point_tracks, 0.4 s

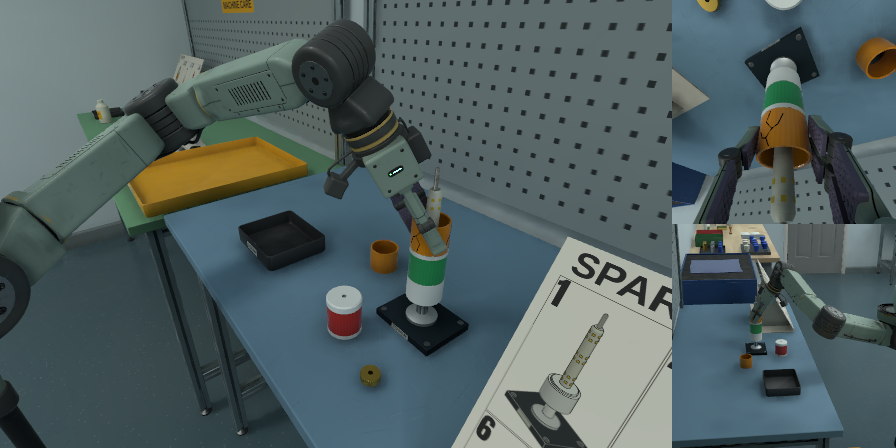R 124 8 522, 51 72 46, -11 -48 87, 51. Base. Camera 429, -2 -87 -49
0: (386.4, 158.0, 0.466)
1: (434.9, 242.6, 0.491)
2: (418.6, 216.5, 0.553)
base: (0.000, 0.000, 0.000)

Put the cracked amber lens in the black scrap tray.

0: (386.6, 153.2, 0.463)
1: (434.8, 237.6, 0.490)
2: (419.4, 213.6, 0.548)
